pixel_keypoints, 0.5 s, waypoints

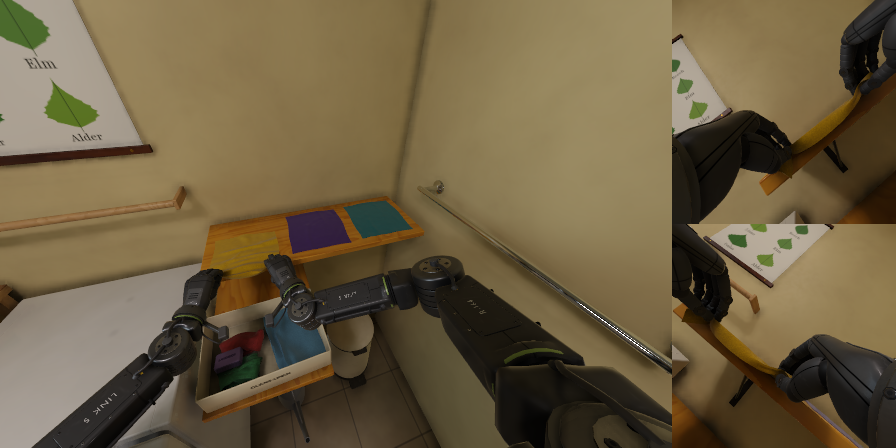R -191 129 654, -47 9 88, -33 -94 -8, 0, tips 14 42 100, 17 50 105, 4 48 104, -10 46 103, -23 47 92. L -324 156 618, -7 1 100, 6 100 -1, 0, tips 15 -46 99, 18 -56 105, 3 -46 105, -10 -48 102, -24 -50 92. Base. Head -20 35. Camera 750, 0 -81 -58

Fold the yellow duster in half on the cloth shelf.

R444571500t501509496i500490497m500498499r500500500l500500500 L357616476383597482381578478t498522505i499501500m500491500r500493500l500495500 B500500500
